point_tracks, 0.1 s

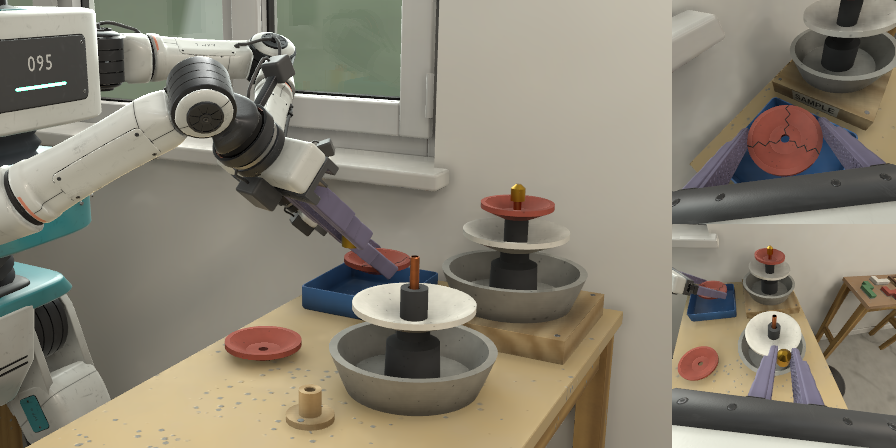R 17 10 1049, 56 51 65, 66 20 -73, 21. L 72 57 1524, 74 60 31, 19 26 -95, 109. Base. Camera 1300, 0 -97 -26
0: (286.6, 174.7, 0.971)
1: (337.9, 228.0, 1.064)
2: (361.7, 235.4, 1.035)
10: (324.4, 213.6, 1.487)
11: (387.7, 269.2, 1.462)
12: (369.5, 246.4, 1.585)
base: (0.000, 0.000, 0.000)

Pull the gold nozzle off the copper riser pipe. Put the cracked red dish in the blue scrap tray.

0: (286.4, 174.6, 0.971)
1: (343.6, 229.8, 1.056)
2: (355.4, 233.4, 1.042)
10: (323.7, 221.3, 1.491)
11: (386.2, 275.9, 1.471)
12: (369.4, 254.2, 1.585)
